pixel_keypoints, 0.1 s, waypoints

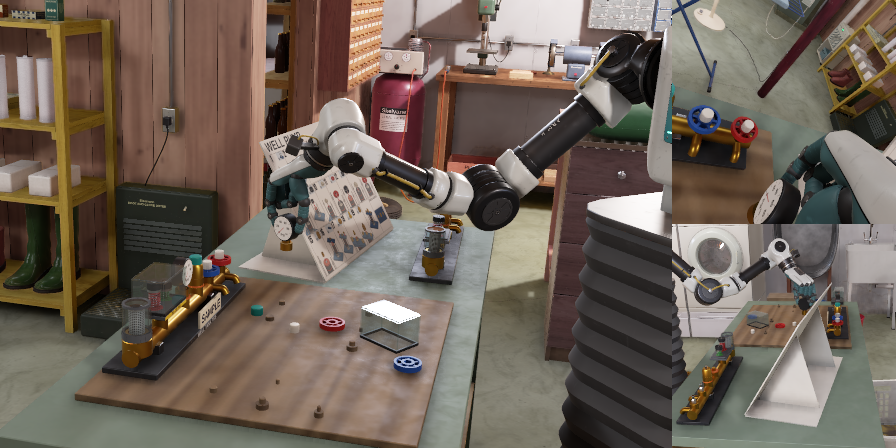R -89 -1 1573, -5 96 28, -78 -21 59, 26, tips 15 19 124, 14 76 125, 7 43 66, -10 40 58, -21 40 53. Base. Camera 1482, 4 -96 -28

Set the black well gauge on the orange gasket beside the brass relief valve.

R456394497462491502445487492t501523494i503476494m500501497r500501499l500501499 B500500501
